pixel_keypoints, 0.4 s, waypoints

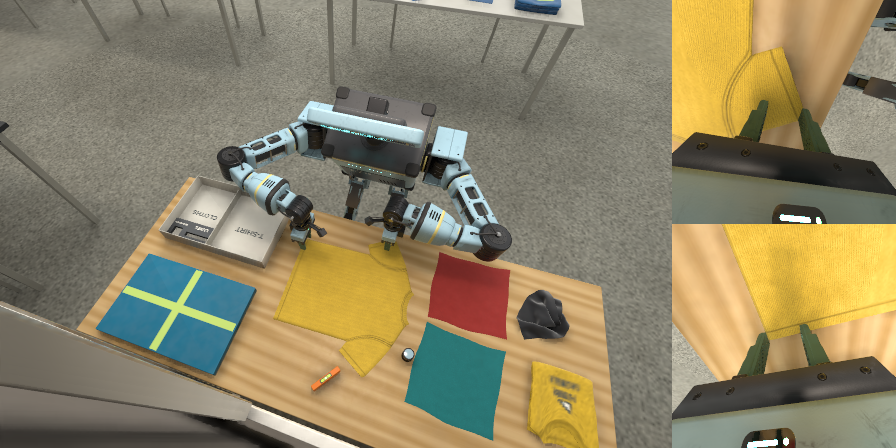R -115 65 1258, 2 54 84, -32 80 -51, 44. L 200 67 1255, 2 54 84, 32 -80 51, 44. Base. Camera 1136, -2 -54 -84

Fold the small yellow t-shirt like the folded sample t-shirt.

R467503519473518517467538518 L554505519552519517548540517 B500500500
